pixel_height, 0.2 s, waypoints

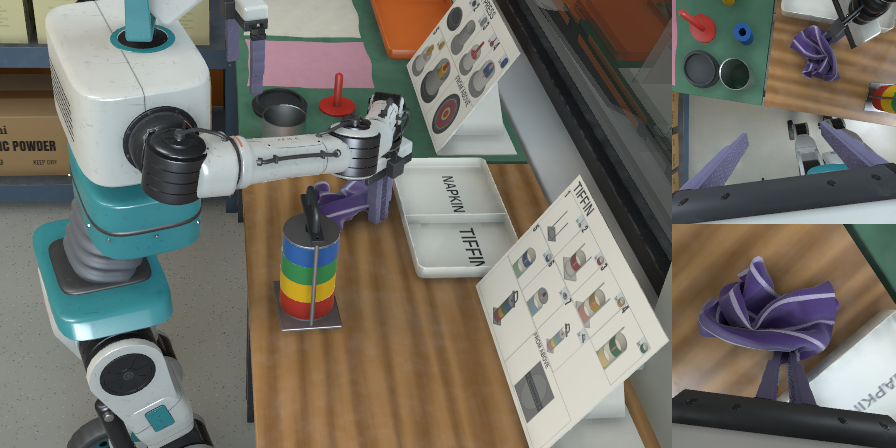R 168 1209 1622, 3 100 3, 70 -5 71, 14. L -120 941 1713, 0 100 0, 40 0 -92, 128. Base. Camera 1222, 4 61 79, 100 -7 0

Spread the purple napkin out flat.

R378213011500500500493 L243070280
